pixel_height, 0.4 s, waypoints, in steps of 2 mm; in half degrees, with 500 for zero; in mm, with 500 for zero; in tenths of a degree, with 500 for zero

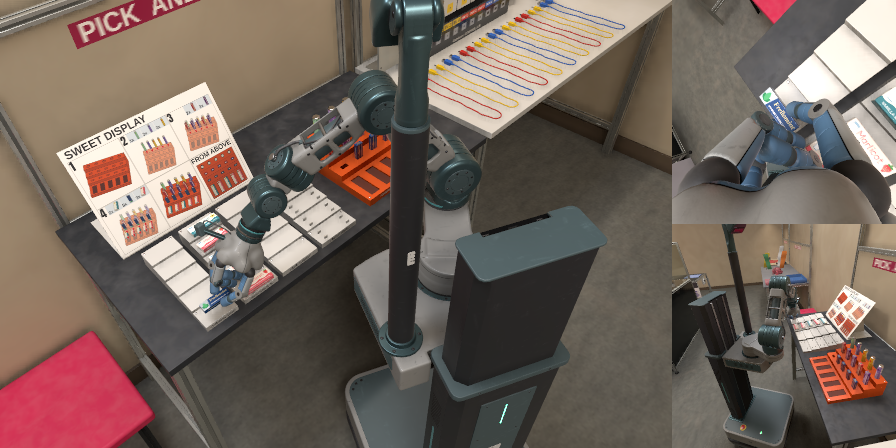R -311 954 741, -49 82 -29, 55 55 63, 0, tips 0 23 127, 17 0 160, 0 -18 94, -19 0 161. Base. Camera 1875, -4 71 70, 100 6 0

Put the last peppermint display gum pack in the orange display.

R221290461501499500501t500505494i485500493m500495500r514500494 B500500500
